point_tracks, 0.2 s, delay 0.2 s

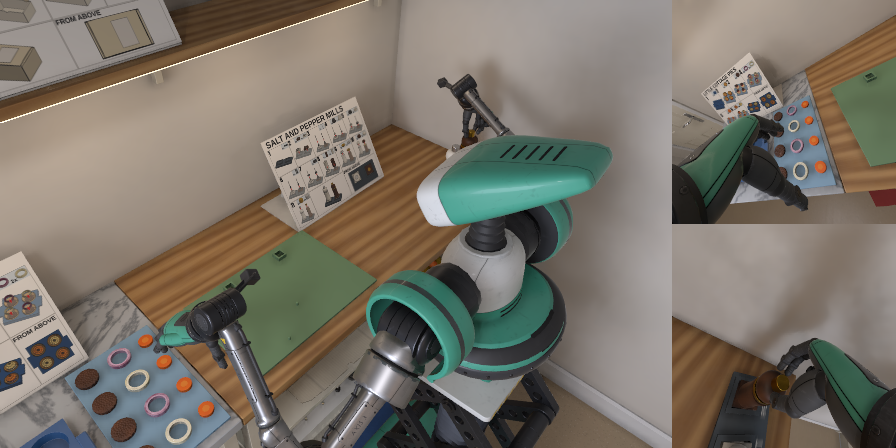R 461 -314 1673, 1 76 64, 80 -39 46, 34, tips 15 22 124, 24 71 125, 6 71 125, -10 40 65, -22 39 59. L -265 242 942, 0 76 65, 88 31 -36, 96, tips 15 12 123, 21 -106 124, 4 -106 125, -13 -107 122, -28 -104 102. Base. Camera 1037, 0 -76 -65
0: (477.1, 97.8, 1.595)
1: (465.3, 133.1, 1.660)
2: (476.0, 128.2, 1.685)
3: (0.015, 0.022, 0.124)
4: (0.024, 0.071, 0.125)
5: (0.006, 0.071, 0.125)
6: (-0.010, 0.040, 0.065)
7: (-0.022, 0.039, 0.059)
10: (184.1, 309.3, 0.864)
11: (221.0, 361.8, 0.922)
12: (173.7, 337.6, 0.963)
13: (0.015, 0.012, 0.123)
14: (0.021, -0.106, 0.124)
15: (0.004, -0.106, 0.125)
16: (-0.013, -0.107, 0.122)
17: (-0.028, -0.104, 0.102)
base: (0.000, 0.000, 0.000)

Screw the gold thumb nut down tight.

0: (477.5, 97.8, 1.594)
1: (471.5, 134.5, 1.651)
2: (470.5, 126.6, 1.692)
3: (0.015, 0.022, 0.125)
4: (0.024, 0.071, 0.126)
6: (-0.010, 0.040, 0.066)
10: (184.7, 309.3, 0.863)
11: (221.5, 361.9, 0.921)
12: (174.0, 337.6, 0.962)
